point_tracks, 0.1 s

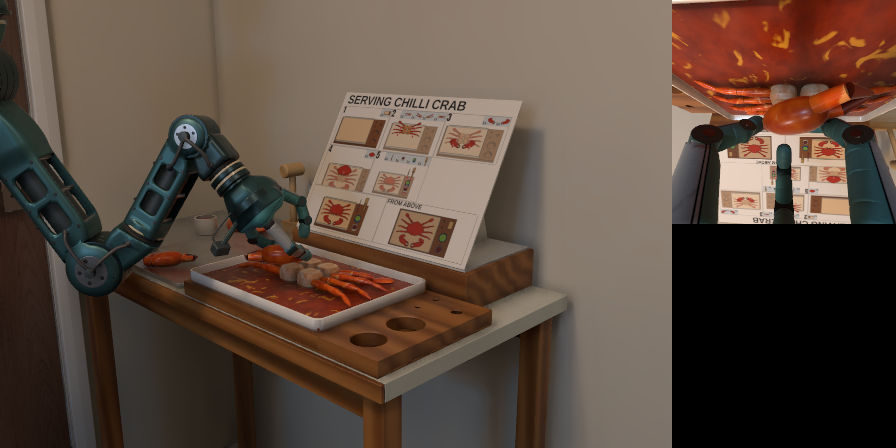R -63 29 1182, 58 55 60, -31 -54 79, 40, tips 0 -34 152, 30 17 152, -14 8 147. Base. Camera 434, -2 -97 -25
0: (250.4, 199.6, 1.109)
1: (302.2, 250.9, 1.158)
2: (292.5, 230.8, 1.205)
3: (0.000, -0.034, 0.152)
4: (0.030, 0.017, 0.152)
5: (-0.014, 0.008, 0.147)
base: (0.000, 0.000, 0.000)

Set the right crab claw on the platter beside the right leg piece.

0: (257.1, 207.1, 1.081)
1: (310.9, 259.7, 1.121)
2: (307.5, 243.4, 1.159)
3: (0.000, -0.020, 0.148)
4: (0.013, 0.007, 0.146)
5: (-0.014, 0.008, 0.146)
